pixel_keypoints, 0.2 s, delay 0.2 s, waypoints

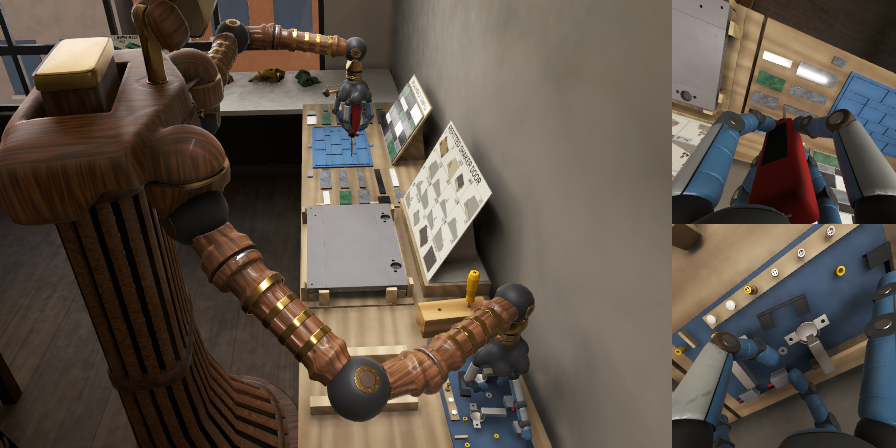R 382 398 1274, 1 82 57, 96 -16 22, 24, tips 0 -22 163, 145 0 159, 0 21 163, -146 0 158. L 64 -368 1957, -1 82 57, -92 -22 31, 38, tips 0 30 178, 30 0 178, 0 -28 177, -28 0 177. Base. Camera 1097, -1 -82 -57

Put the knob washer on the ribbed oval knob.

R661697507643750506661743507t500500500i501500499m500500500r500500500 L517307500511351499521353501t499474485i461503474m504534478r536500477 B501499500
